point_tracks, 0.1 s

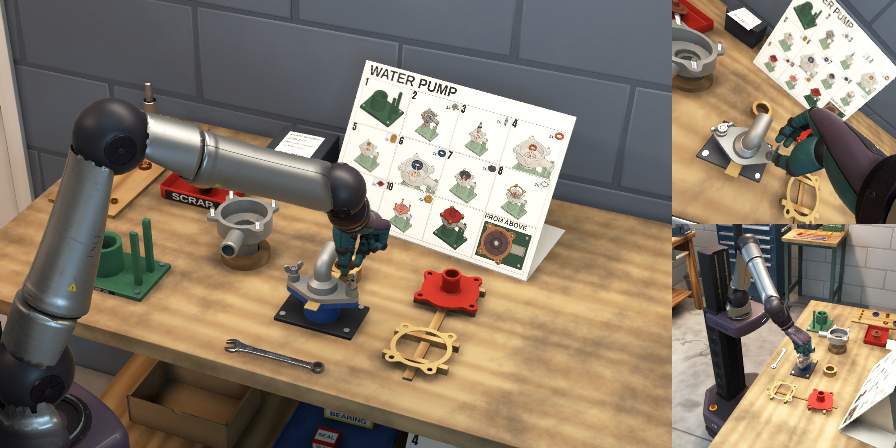R 21 63 1820, -8 83 56, 41 -48 78, 15, tips 15 32 125, 23 62 126, 6 62 125, -10 41 66, -21 40 59. Base. Camera 1187, 2 -83 -56
0: (355.0, 199.9, 1.753)
1: (343.9, 267.3, 1.806)
2: (352.5, 256.3, 1.834)
3: (0.015, 0.032, 0.125)
4: (0.023, 0.062, 0.126)
5: (0.006, 0.062, 0.125)
6: (-0.010, 0.041, 0.066)
7: (-0.021, 0.040, 0.059)
base: (0.000, 0.000, 0.000)

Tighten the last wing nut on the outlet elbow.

0: (359.5, 202.4, 1.747)
1: (350.4, 268.7, 1.805)
2: (348.3, 255.2, 1.832)
4: (0.023, 0.061, 0.125)
5: (0.006, 0.062, 0.126)
6: (-0.010, 0.041, 0.065)
7: (-0.022, 0.040, 0.059)
